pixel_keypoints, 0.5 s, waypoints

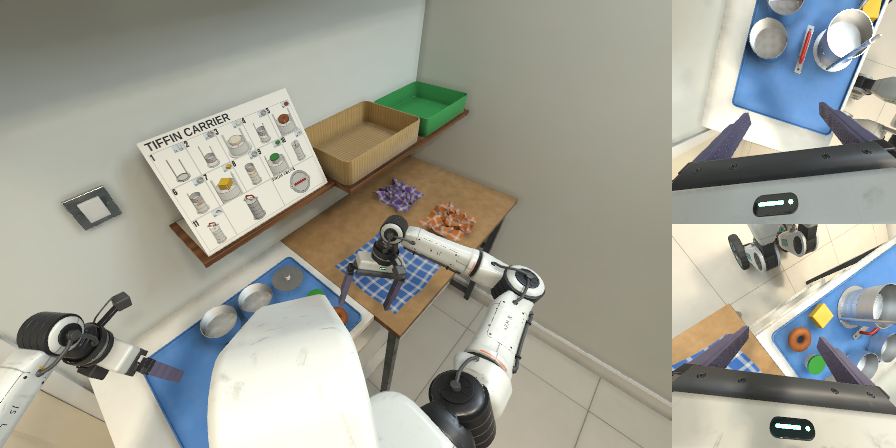R 83 230 897, -24 84 49, -96 -15 -22, 128. L -412 318 688, 11 57 81, 95 19 -26, 128. Base. Camera 900, -5 -73 -69

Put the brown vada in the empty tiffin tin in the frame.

R515566476534611483483614488 L279691500 B500500500
